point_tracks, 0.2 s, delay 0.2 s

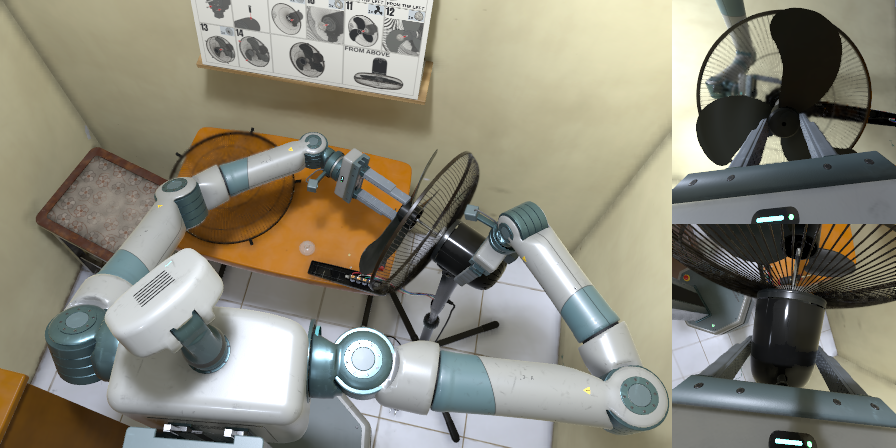R 311 82 1369, -12 31 94, 63 -71 32, 108. L 149 -36 1423, 79 55 -26, -17 62 77, 58. Base. Camera 2259, -3 -44 -90
0: (494.2, 244.8, 1.256)
1: (458.3, 281.0, 1.348)
2: (490.2, 239.3, 1.389)
10: (357.8, 179.8, 1.454)
11: (395.0, 217.9, 1.452)
12: (403.5, 196.5, 1.393)
base: (0.000, 0.000, 0.000)

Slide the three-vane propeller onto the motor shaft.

0: (494.2, 245.1, 1.255)
1: (459.7, 279.7, 1.350)
2: (488.9, 241.2, 1.387)
10: (361.0, 180.2, 1.454)
11: (398.3, 217.4, 1.447)
12: (405.8, 198.8, 1.395)
